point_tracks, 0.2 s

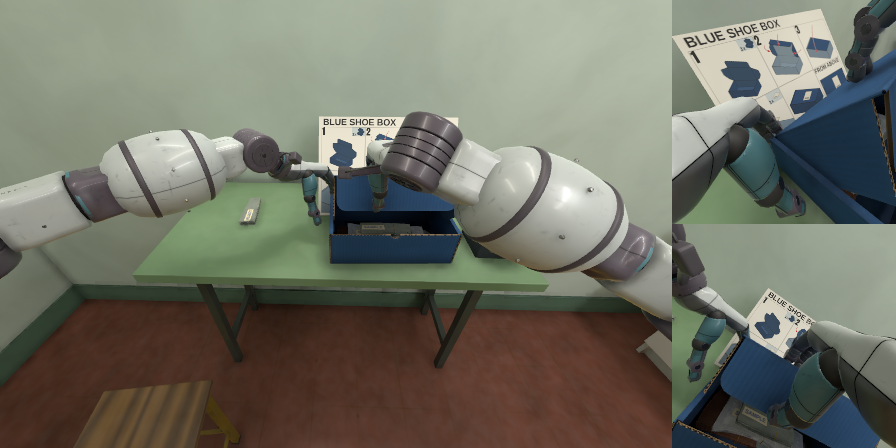R 91 -79 591, 0 51 86, 1 -86 51, 63, tips 22 16 153, 30 99 154, 6 100 154. L -23 -50 723, 37 80 47, -46 59 -66, 99, tips 21 2 153, 30 -117 155, 6 -118 155. Base. Head 2 37. Camera 1254, 0 -80 -60
0: (382.9, 149.3, 0.488)
1: (376.0, 203.6, 0.570)
2: (373.4, 175.0, 0.613)
3: (0.022, 0.016, 0.153)
4: (0.030, 0.099, 0.154)
5: (0.006, 0.100, 0.154)
10: (309.1, 166.4, 0.667)
11: (316.0, 217.4, 0.684)
12: (336.6, 194.1, 0.762)
13: (0.021, 0.002, 0.153)
14: (0.030, -0.117, 0.155)
15: (0.006, -0.118, 0.155)
base: (0.000, 0.000, 0.000)
head: (0.035, 0.645)

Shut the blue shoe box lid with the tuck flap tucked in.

0: (382.2, 165.9, 0.495)
1: (375.2, 214.0, 0.582)
2: (373.1, 188.6, 0.617)
3: (0.022, 0.017, 0.154)
10: (309.1, 166.5, 0.668)
11: (316.1, 217.4, 0.684)
12: (336.6, 194.1, 0.763)
15: (0.006, -0.117, 0.155)
